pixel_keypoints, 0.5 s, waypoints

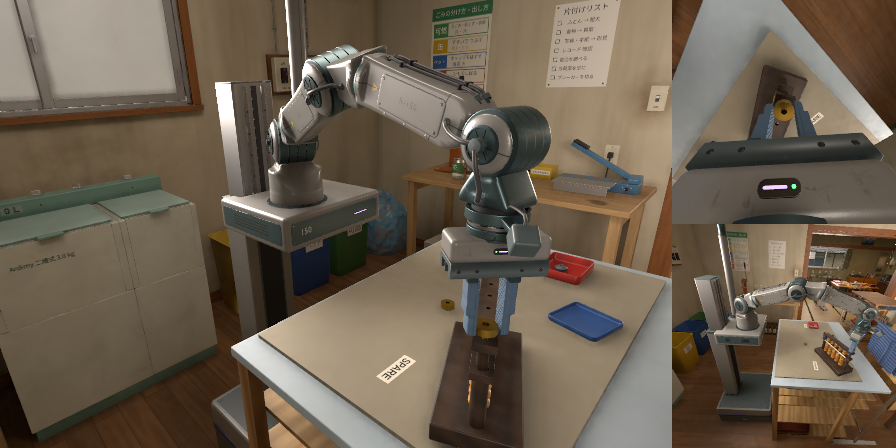R 186 123 503, 3 94 33, -100 3 1, 29. Base. Camera 489, -4 -94 -33

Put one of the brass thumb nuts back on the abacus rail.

R658513499661653484635643515 B500500500
